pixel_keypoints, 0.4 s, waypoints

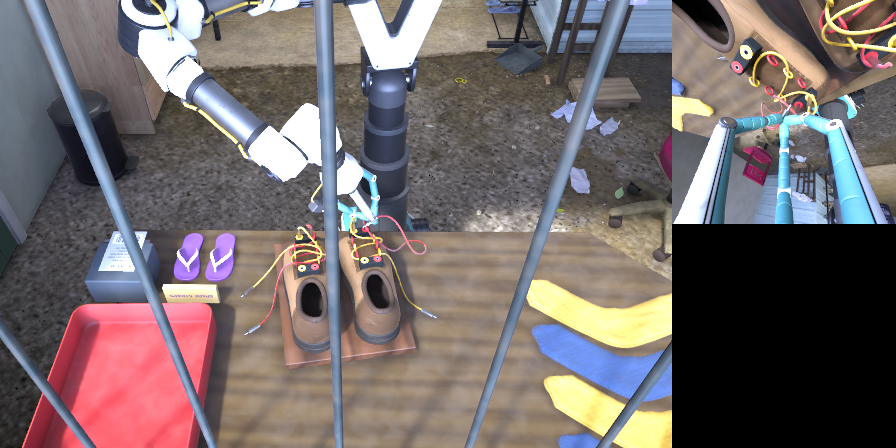R 74 -15 1241, 41 49 77, -40 -66 63, 1, tips 0 -9 199, 4 4 199, -6 4 198. Base. Camera 1835, -2 -69 -72

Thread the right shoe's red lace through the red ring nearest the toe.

R504456506528505507525498503t500507497i493494497m507495497 B500500500
